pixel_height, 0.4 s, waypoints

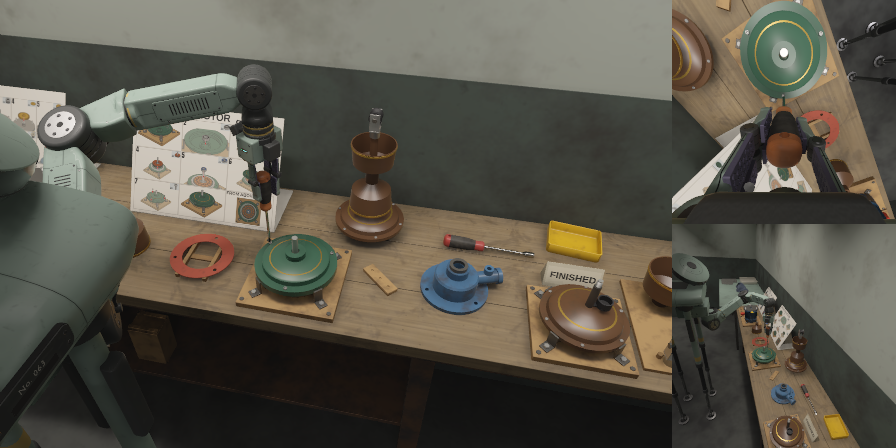R -156 705 945, -1 100 0, -67 0 -75, 31. Base. Camera 934, 0 65 76, 100 -1 0

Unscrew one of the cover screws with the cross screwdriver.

R264188230500610500491 B500500500
